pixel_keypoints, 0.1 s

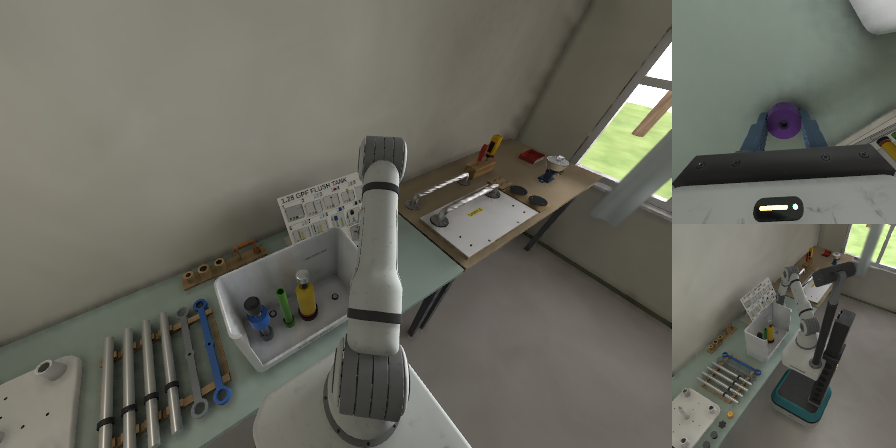R 118 137 1036, 0 71 71, -99 -9 9, 41. Base. Head -32 45. Camera 848, 0 -71 -71

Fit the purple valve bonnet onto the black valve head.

R530509471533540474522538473 B500500500 E501500
